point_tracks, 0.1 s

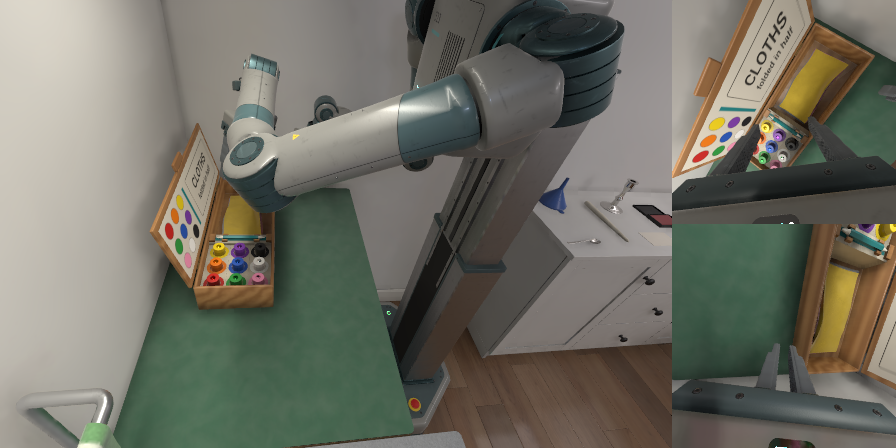R -137 -158 1143, -41 72 56, -90 -23 -36, 16. L -258 -144 889, -35 74 58, 62 -28 73, 88. Camera 1546, 12 -75 -65
0: (308.0, 147.9, 1.075)
1: (300.3, 178.7, 1.149)
2: (290.3, 175.8, 1.136)
10: (247.9, 129.3, 0.820)
11: (255.2, 166.3, 0.929)
12: (221.7, 172.9, 0.849)

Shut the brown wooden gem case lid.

0: (308.3, 148.1, 1.075)
1: (300.5, 178.9, 1.149)
2: (290.6, 175.9, 1.136)
10: (235.8, 119.5, 0.800)
11: (242.5, 156.4, 0.912)
12: (212.8, 167.2, 0.827)
